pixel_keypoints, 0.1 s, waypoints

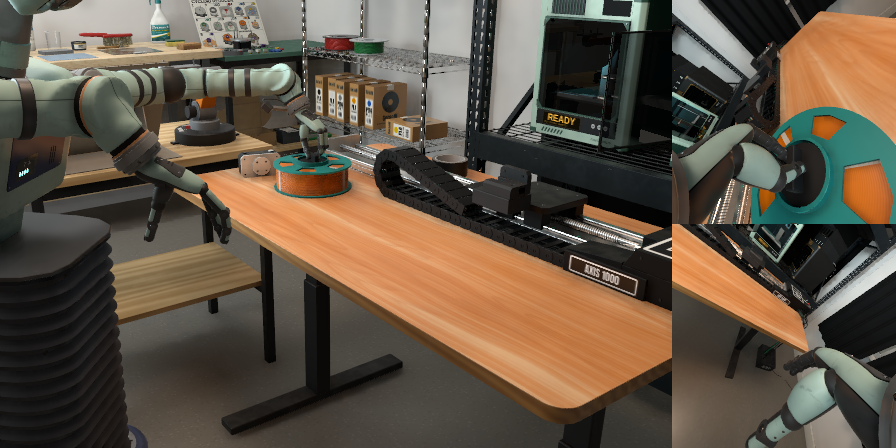R -202 14 955, 0 94 35, 100 -2 6, 81, tips 13 -11 103, 17 87 105, 3 90 105. L -56 -176 1796, 0 94 34, -87 -17 46, 0, tips 25 -33 103, 17 -51 106, 4 -40 101. Base. Camera 1273, 0 -94 -34

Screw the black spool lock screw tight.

R346385501315515501389513500t501500500i501502500m500500500 L477326500475395499480397501t482475487i499522490m500500500 B500500500
